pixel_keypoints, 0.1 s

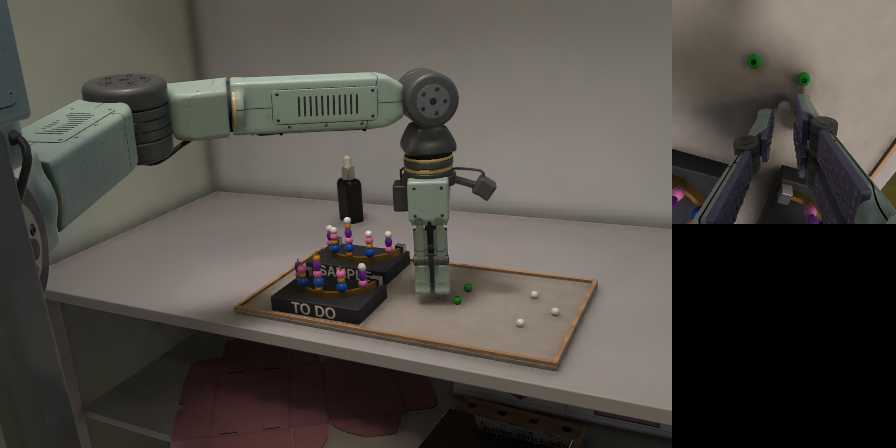R 132 73 990, 8 94 32, -16 33 -93, 17. Base. Camera 431, -8 -95 -32

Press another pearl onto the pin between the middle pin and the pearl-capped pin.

R592462503 B500500500
